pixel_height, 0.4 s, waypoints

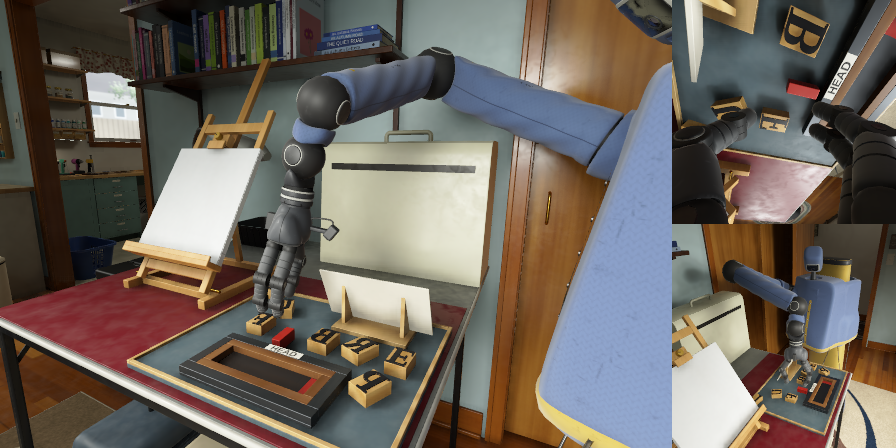R -104 268 647, -18 98 0, -24 -4 -97, 68, tips 0 -46 177, 15 44 178, -15 45 178. Base. Camera 361, 0 20 98, 100 0 0

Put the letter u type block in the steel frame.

R280293094501499502499t500503500i500497500m500497500
